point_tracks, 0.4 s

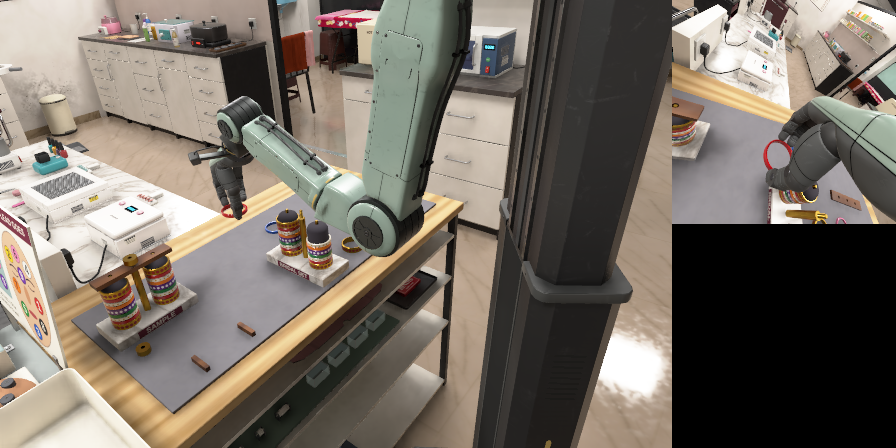R -239 -45 1100, 6 86 51, -47 -43 77, 54, tips 20 16 149, 27 89 150, 5 89 150, -16 82 146. Base. Camera 723, -7 -86 -51
0: (221.4, 154.9, 1.038)
1: (235.9, 210.0, 1.071)
2: (226.2, 197.3, 1.128)
3: (0.020, 0.016, 0.149)
4: (0.027, 0.089, 0.150)
5: (0.005, 0.089, 0.150)
6: (-0.016, 0.082, 0.146)
base: (0.000, 0.000, 0.000)

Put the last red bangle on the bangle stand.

0: (245.9, 150.7, 1.034)
1: (255.4, 205.5, 1.071)
2: (254.0, 193.8, 1.121)
3: (0.021, 0.020, 0.149)
4: (0.027, 0.087, 0.150)
5: (0.005, 0.087, 0.150)
